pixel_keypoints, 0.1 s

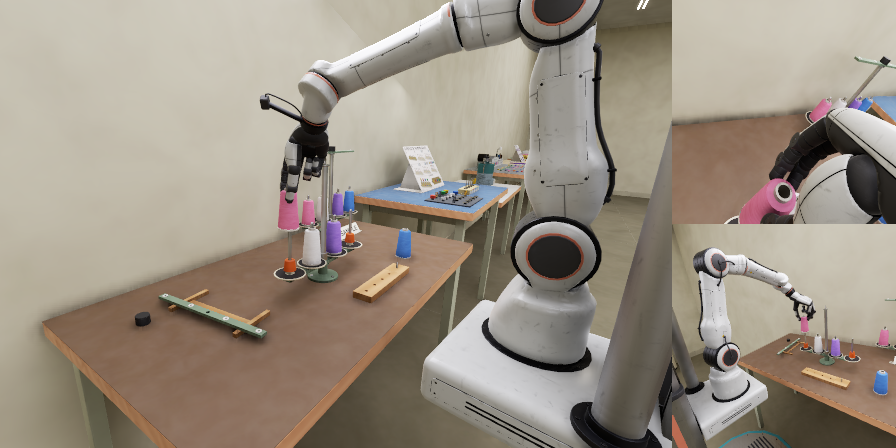R -123 -82 893, -21 95 24, -16 -27 95, 35, tips 21 36 177, 34 93 178, 9 93 178, -15 61 79, -31 59 72. Base. Camera 458, 3 -96 -27

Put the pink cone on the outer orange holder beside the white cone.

R462401508454470516454465500t502515497i498490497m500495498r500500500l501500500 B500500500
